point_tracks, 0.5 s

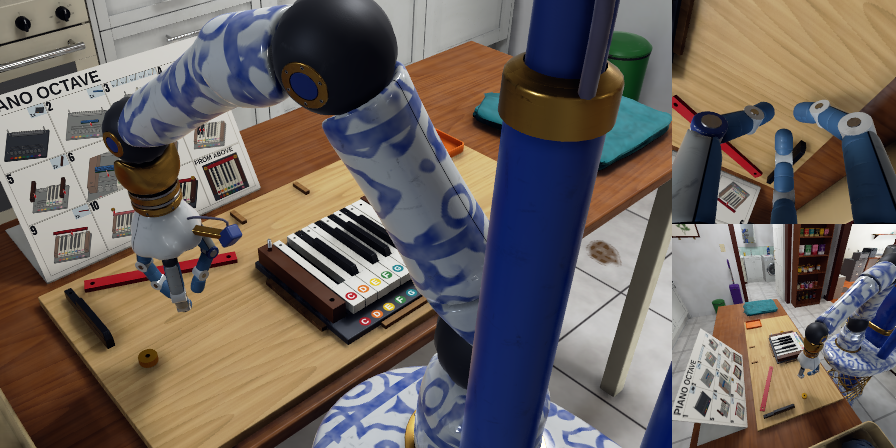R -201 89 959, 7 77 64, -74 46 -48, 21, tips 0 -19 147, 16 9 146, -16 9 146. Base. Camera 765, -2 -81 -59
0: (162.6, 220.3, 0.883)
1: (195.8, 282.4, 0.969)
2: (169.4, 298.3, 0.949)
3: (0.000, -0.019, 0.147)
4: (0.016, 0.009, 0.146)
5: (-0.016, 0.009, 0.146)
base: (0.000, 0.000, 0.000)

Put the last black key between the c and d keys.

0: (116.9, 208.4, 0.902)
1: (152.1, 271.6, 0.987)
2: (123.3, 287.1, 0.965)
3: (0.000, -0.020, 0.147)
4: (0.017, 0.010, 0.146)
5: (-0.017, 0.010, 0.146)
